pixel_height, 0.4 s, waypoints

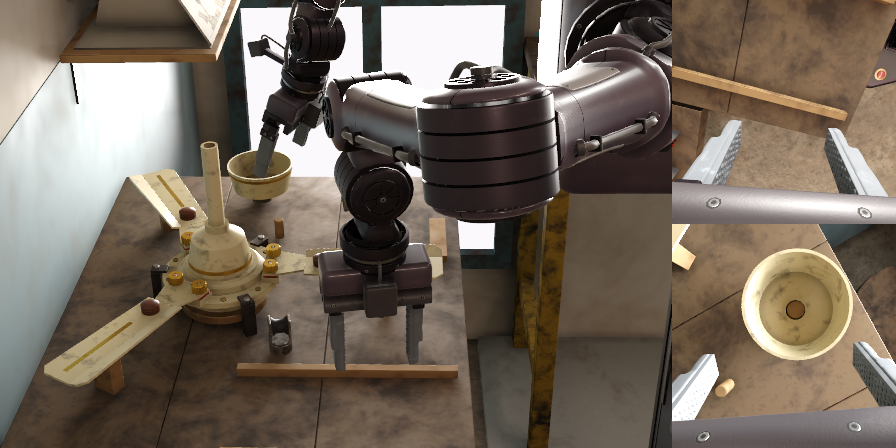R -108 761 1526, -30 94 15, 46 1 89, 110. L 21 718 954, 0 100 0, 99 0 12, 67. Base. Camera 861, -2 50 86, 100 3 0

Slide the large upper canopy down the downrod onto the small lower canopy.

R271150092501511500500 L375352143500500500500 B500500500
